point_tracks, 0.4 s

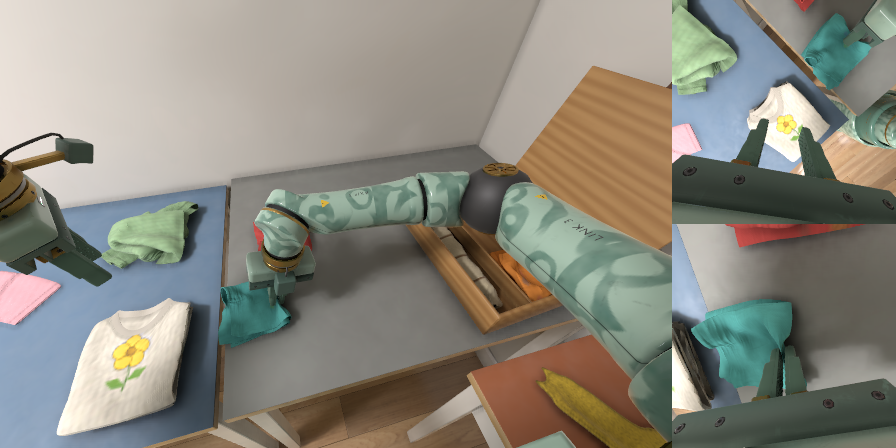R -118 146 529, -22 74 64, 91 -8 40, 5. L -332 56 363, 6 62 78, 70 53 -48, 40. Base. Head -14 46. Camera 502, 0 -70 -72
0: (281.0, 257.0, 0.452)
1: (269.4, 297.7, 0.524)
2: (282.1, 295.4, 0.534)
10: (-0.2, 204.1, 0.269)
11: (97.6, 277.5, 0.349)
12: (86.0, 251.0, 0.377)
base: (0.000, 0.000, 0.000)
head: (-0.251, 0.798)

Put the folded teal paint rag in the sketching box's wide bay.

0: (271.3, 247.8, 0.428)
1: (261.9, 291.6, 0.501)
2: (275.9, 288.9, 0.511)
10: (-0.2, 203.8, 0.269)
11: (97.6, 277.3, 0.349)
12: (85.9, 250.8, 0.377)
head: (-0.248, 0.799)
